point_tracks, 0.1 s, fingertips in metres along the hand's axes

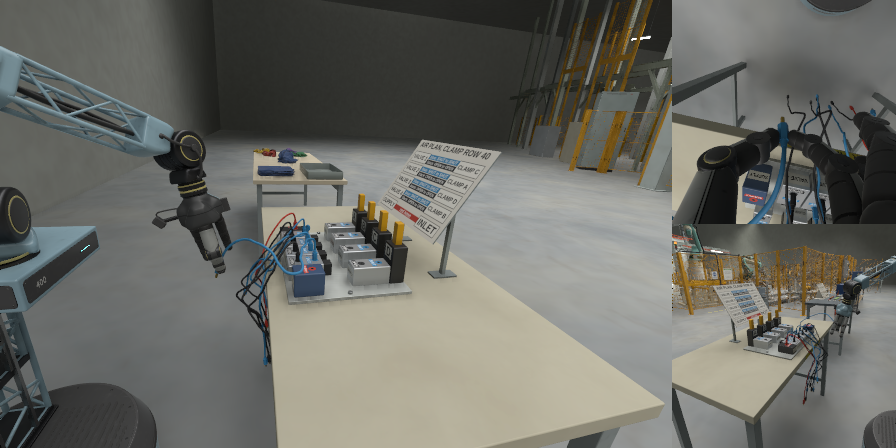R -292 96 769, 20 93 32, -38 -23 90, 6, tips 0 -16 175, 30 95 176, 0 13 177, -30 108 170. Base. Camera 1309, 5 -94 -32
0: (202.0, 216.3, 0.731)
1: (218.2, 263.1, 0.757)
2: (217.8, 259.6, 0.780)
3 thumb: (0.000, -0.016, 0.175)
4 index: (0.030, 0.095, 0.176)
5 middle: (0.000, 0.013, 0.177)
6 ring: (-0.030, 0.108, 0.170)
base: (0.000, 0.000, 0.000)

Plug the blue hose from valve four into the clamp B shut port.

0: (203.1, 213.1, 0.724)
1: (219.4, 259.1, 0.760)
2: (218.8, 256.0, 0.778)
3 thumb: (0.000, 0.014, 0.158)
5 middle: (0.000, -0.034, 0.146)
